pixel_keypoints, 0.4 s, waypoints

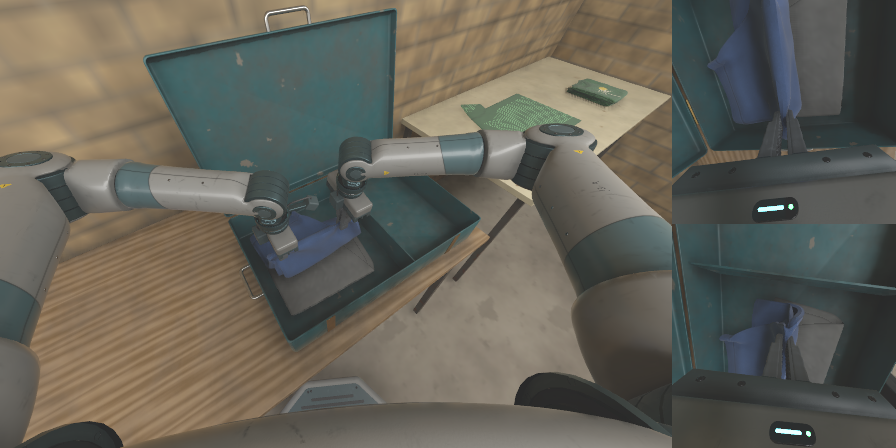R 17 -2 738, -9 49 87, 53 76 -38, 7. L -146 77 677, -9 49 86, 53 76 -38, 9. Base. Head -5 52. Camera 712, 0 -61 -79

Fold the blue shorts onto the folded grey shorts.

R518486500510513499513521504 L449537500453568504450558499 B500500500
